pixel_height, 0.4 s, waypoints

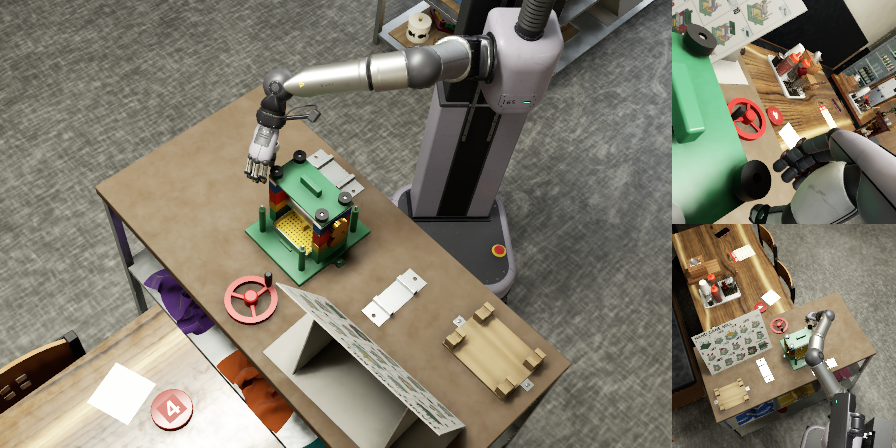R -67 1446 1072, 0 100 0, -38 0 -92, 34, tips 13 16 105, 18 63 105, 3 62 105, -10 63 102. Base. Camera 1646, 5 84 54, 100 -6 0

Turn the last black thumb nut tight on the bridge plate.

R294179200500500500499t501501500i500500500m500500500r500500500 B500500500
